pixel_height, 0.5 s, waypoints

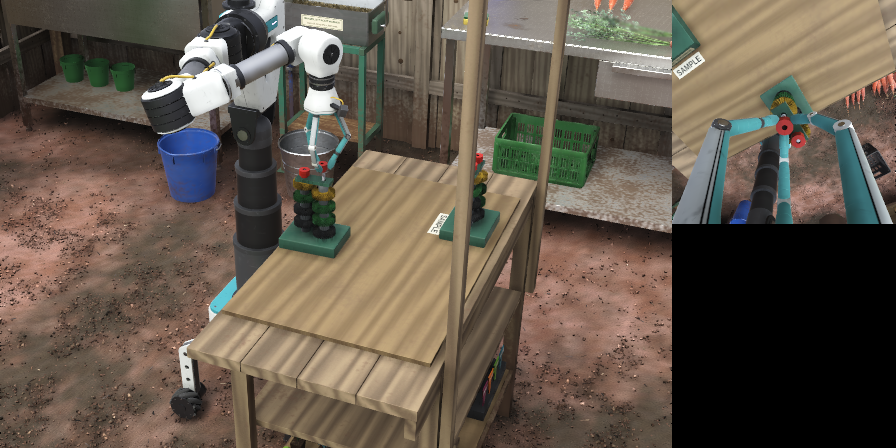R -36 1055 2078, 0 100 0, -99 0 -12, 21, tips 0 -15 199, 14 9 200, -16 9 199. Base. Camera 1290, 0 51 86, 100 0 0

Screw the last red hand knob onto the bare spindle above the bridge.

R323168224500500500485t500513496i482489493m518491494 B500500500
